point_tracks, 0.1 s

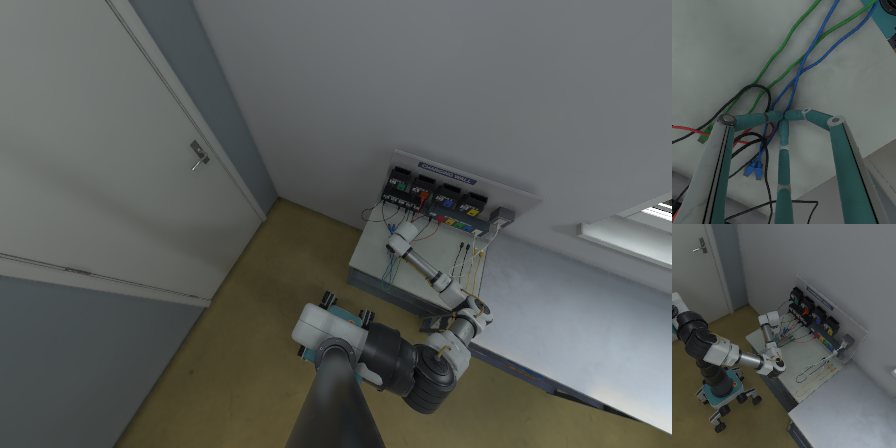R 298 141 1214, 1 36 93, -97 -21 9, 3, tips 0 -8 200, 7 4 200, -7 4 200. Base. Camera 1942, 0 -42 -91
0: (395.3, 243.0, 1.102)
1: (392.1, 249.5, 1.213)
2: (387.8, 248.6, 1.215)
3: (0.000, -0.008, 0.200)
4: (0.007, 0.004, 0.200)
5: (-0.007, 0.004, 0.200)
base: (0.000, 0.000, 0.000)

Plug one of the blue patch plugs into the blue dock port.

0: (394.8, 243.9, 1.111)
1: (391.7, 250.3, 1.222)
2: (387.4, 249.3, 1.225)
4: (0.006, 0.004, 0.200)
